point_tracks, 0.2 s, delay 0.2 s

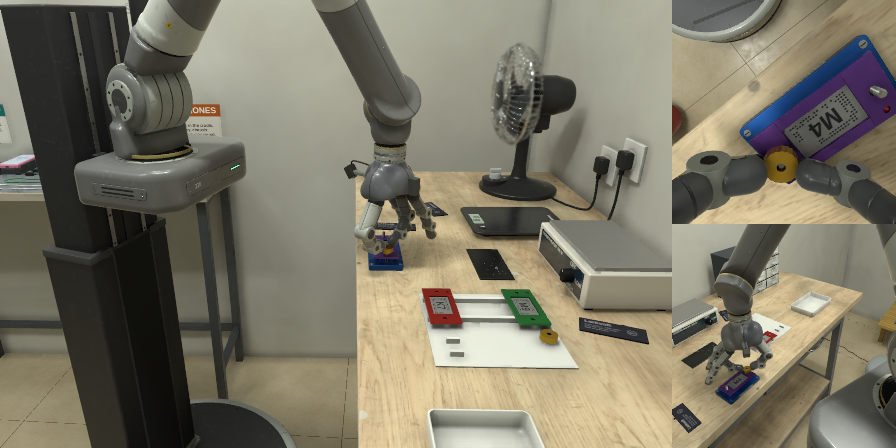R 99 44 999, 1 93 38, 69 -28 67, 18, tips 0 -23 158, 30 110 168, 0 18 160, -30 110 168. Camera 459, -1 -93 -38
0: (387.7, 187.1, 0.954)
1: (379.7, 248.5, 0.987)
2: (391.6, 242.5, 1.012)
3: (0.000, -0.023, 0.158)
4: (0.030, 0.110, 0.168)
5: (0.000, 0.018, 0.160)
6: (-0.030, 0.110, 0.168)

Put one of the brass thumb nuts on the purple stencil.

0: (388.3, 188.6, 0.953)
1: (380.3, 246.8, 0.999)
2: (392.2, 247.1, 0.997)
3: (0.000, -0.021, 0.157)
5: (0.000, 0.014, 0.159)
